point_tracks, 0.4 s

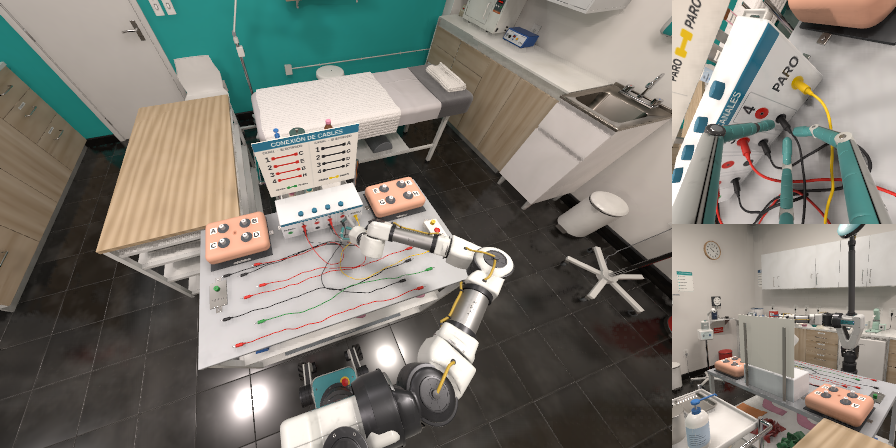R 43 7 1092, -32 -26 91, 26 90 35, 26, tips 0 -23 199, 9 18 200, -11 12 199. Base. Camera 968, 0 -55 -84
0: (353.6, 231.9, 0.983)
1: (342.6, 220.2, 1.084)
2: (344.9, 228.8, 1.101)
3: (0.000, -0.023, 0.199)
4: (0.009, 0.018, 0.200)
5: (-0.011, 0.012, 0.199)
base: (0.000, 0.000, 0.000)

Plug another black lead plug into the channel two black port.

0: (350.9, 236.9, 0.908)
1: (335.8, 225.7, 1.004)
2: (339.4, 234.3, 1.022)
3: (0.000, -0.020, 0.199)
4: (0.017, 0.010, 0.199)
5: (-0.016, 0.011, 0.199)
